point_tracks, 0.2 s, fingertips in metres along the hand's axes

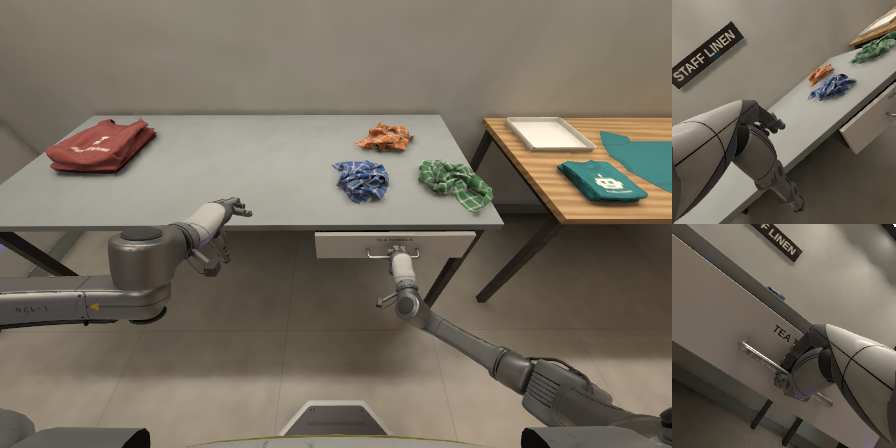R 198 122 905, 0 -7 100, -1 -100 -7, 0, tips 18 45 132, 22 58 134, 6 58 133, -12 62 130. L -236 25 600, 7 37 93, -19 92 -35, 104, tips 9 10 133, 25 -110 136, 7 -113 135, -11 -113 131. Base. Head 0 49. Camera 1446, 0 -66 -75
0: (398.4, 264.6, 0.786)
1: (389.9, 259.5, 0.906)
2: (389.9, 254.0, 0.905)
3 thumb: (0.018, 0.045, 0.132)
4 index: (0.022, 0.058, 0.134)
5 middle: (0.006, 0.058, 0.133)
6 ring: (-0.012, 0.062, 0.130)
10: (209.3, 213.5, 0.489)
11: (227.5, 258.8, 0.579)
12: (244.3, 210.3, 0.622)
13 thumb: (0.009, 0.010, 0.133)
14 index: (0.025, -0.110, 0.136)
15 middle: (0.007, -0.113, 0.135)
16 ring: (-0.011, -0.113, 0.131)
base: (0.000, 0.000, 0.000)
head: (-0.001, 0.849)

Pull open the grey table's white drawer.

0: (398.6, 264.2, 0.781)
1: (390.1, 259.0, 0.902)
2: (390.1, 253.5, 0.900)
3 thumb: (0.019, 0.078, 0.114)
4 index: (0.021, 0.039, 0.125)
5 middle: (0.006, 0.050, 0.130)
6 ring: (-0.012, 0.056, 0.128)
10: (209.1, 213.6, 0.488)
11: (227.4, 258.9, 0.578)
12: (244.2, 210.3, 0.621)
13 thumb: (0.009, 0.011, 0.133)
14 index: (0.025, -0.113, 0.134)
16 ring: (-0.012, -0.113, 0.131)
head: (0.000, 0.849)
